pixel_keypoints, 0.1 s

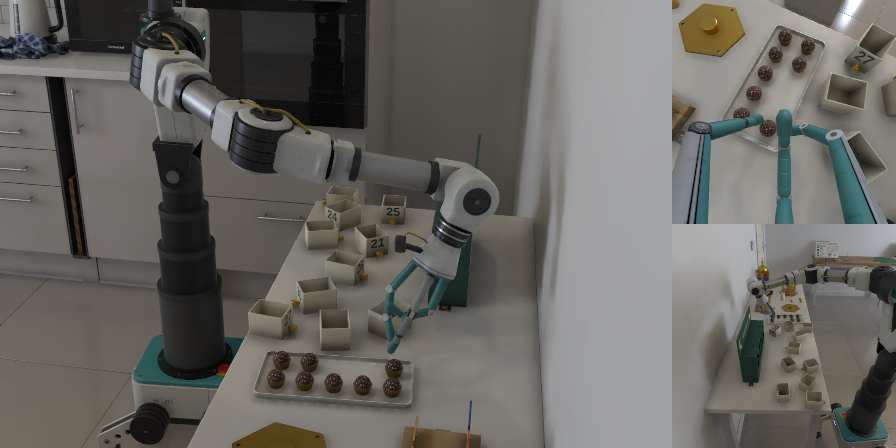R 104 202 1502, -43 86 27, 16 -22 96, 46, tips 0 -42 199, 3 2 197, 37 -21 137. Base. Camera 879, 0 -91 -42

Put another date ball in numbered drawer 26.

R589589498556685499560667496t500500500i501501500m500500500
